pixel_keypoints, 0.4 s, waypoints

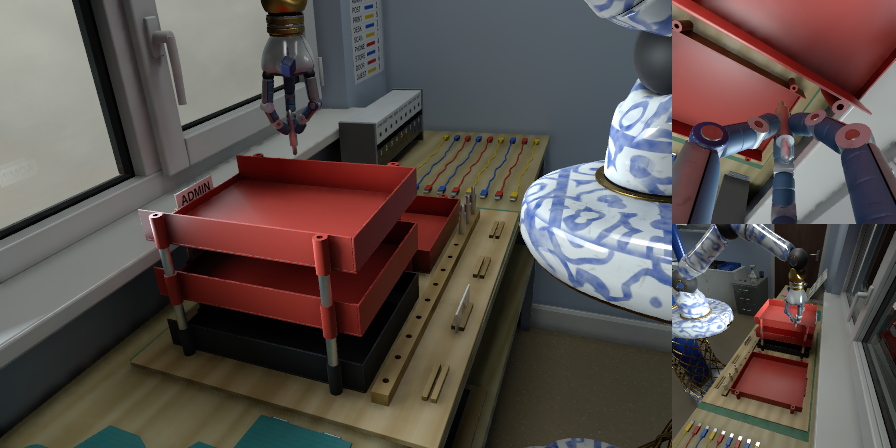R -76 -170 916, 2 89 46, -91 -17 38, 8, tips 0 -12 146, 11 6 146, -10 6 146. Base. Camera 519, -8 -90 -42

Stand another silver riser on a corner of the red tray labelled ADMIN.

R412231490423341493413339489t500513492i482489488m518490488
